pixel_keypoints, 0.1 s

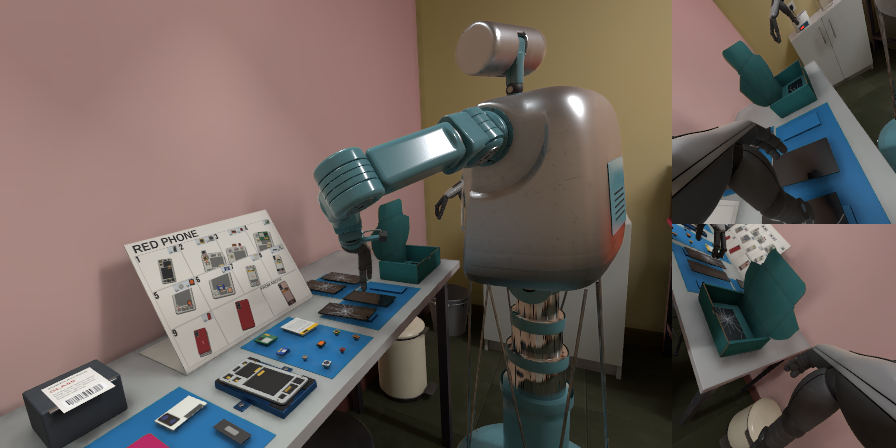R 464 -34 1391, 10 98 19, -98 6 17, 96, tips 15 -12 123, 21 106 124, 4 106 125. L 82 156 984, 12 98 17, -19 19 -96, 74, tips 15 -2 125, 21 -91 125, 4 -92 125. Base. Camera 433, -9 -98 -19

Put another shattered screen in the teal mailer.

L514528484512600488523581484t500501500i500499500m500500500 B500500500
